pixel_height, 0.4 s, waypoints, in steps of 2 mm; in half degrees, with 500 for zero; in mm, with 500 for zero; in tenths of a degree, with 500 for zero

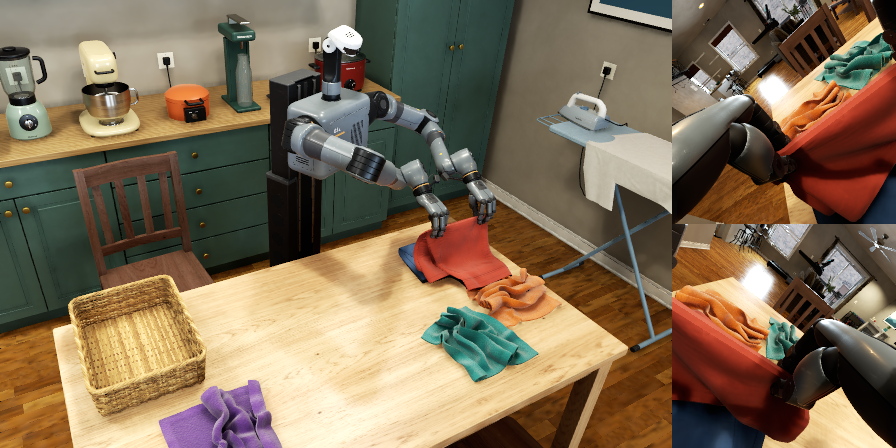R 378 998 1575, 12 97 -21, 45 -24 -86, 2, tips 17 32 124, 24 49 125, 6 50 126, -13 48 122. L 538 998 1665, 13 97 -21, -45 25 86, 1, tips 14 -32 124, 24 -49 125, 6 -50 126, -13 -49 122. Base. Camera 1915, 2 53 85, 100 -3 0

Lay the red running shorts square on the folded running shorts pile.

R421233429482500490499t504535485i498479490m500487493r500499500 L461220430483500491499t507464484i499520490m500512493r500501500 B500500500
